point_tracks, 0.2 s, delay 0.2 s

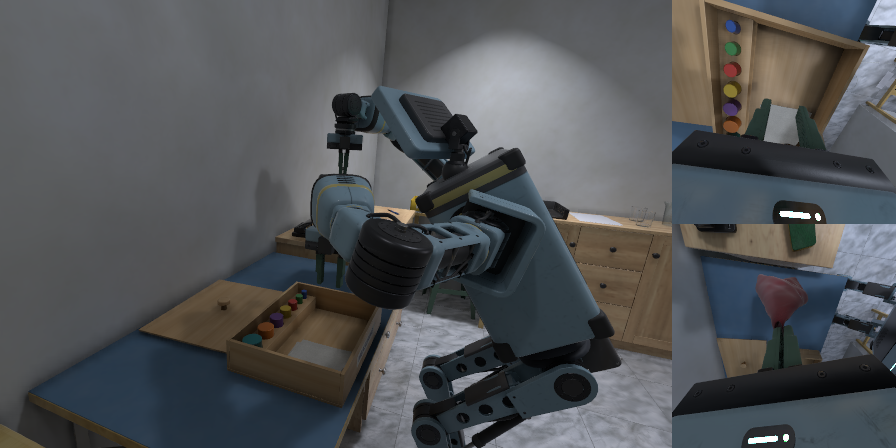R 22 -170 1094, -5 96 26, 100 5 1, 3. L -14 129 773, -6 97 26, 94 14 -32, 36. Base. Camera 462, 5 -97 -25
0: (344.0, 133.3, 1.063)
1: (338.3, 171.0, 1.094)
2: (345.2, 171.4, 1.094)
10: (331.6, 228.9, 0.743)
11: (340.2, 281.1, 0.764)
12: (317.7, 276.5, 0.782)
base: (0.000, 0.000, 0.000)

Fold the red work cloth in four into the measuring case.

0: (344.0, 133.2, 1.063)
1: (338.0, 170.9, 1.094)
2: (345.6, 171.3, 1.094)
10: (329.8, 227.3, 0.752)
11: (341.0, 278.5, 0.776)
12: (315.5, 273.2, 0.798)
